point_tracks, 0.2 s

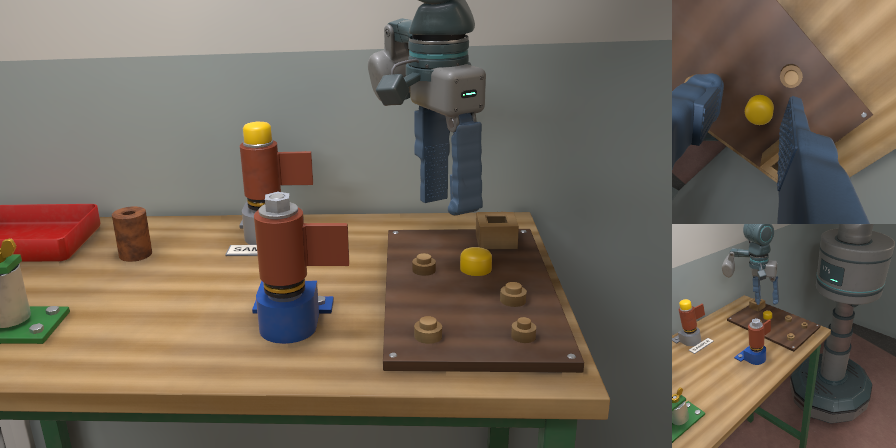R 116 -37 848, 4 92 38, -41 -33 85, 49. Camera 399, -5 -92 -39
0: (437.1, 87.0, 0.803)
1: (452.0, 199.7, 0.819)
2: (420.5, 182.0, 0.878)

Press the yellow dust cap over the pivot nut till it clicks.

0: (464.4, 110.8, 0.830)
1: (479.4, 219.2, 0.847)
2: (446.6, 200.9, 0.905)
